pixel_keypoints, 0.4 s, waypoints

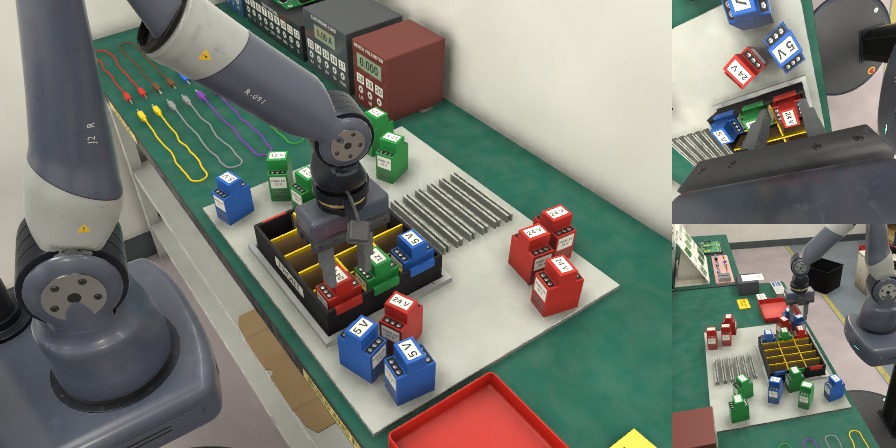R 15 61 890, 6 76 65, -86 37 -34, 43. Base. Camera 756, -7 -76 -65

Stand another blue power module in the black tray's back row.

R573563395594651404549680407 B500500500
